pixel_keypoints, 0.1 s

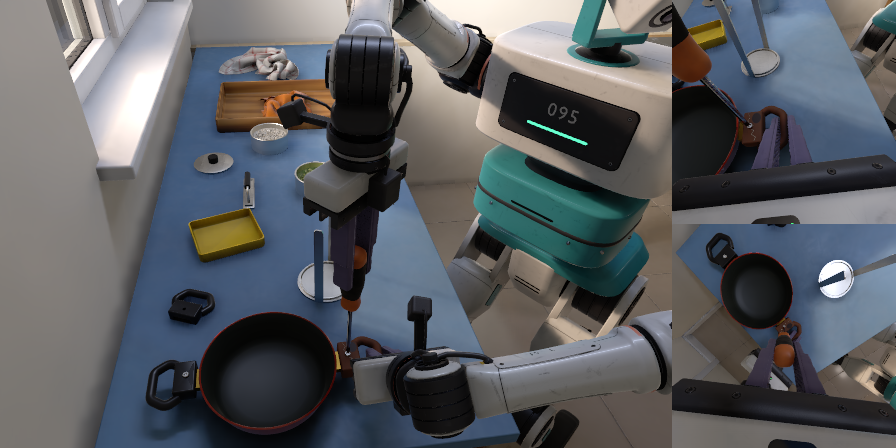R 21 59 605, -2 78 63, 62 -48 62, 28. L 66 203 733, -14 11 98, 98 -10 16, 13. Base. Camera 660, 2 -78 -63

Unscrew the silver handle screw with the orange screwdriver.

R520451498503574511529559486 L563717500548694499535696501
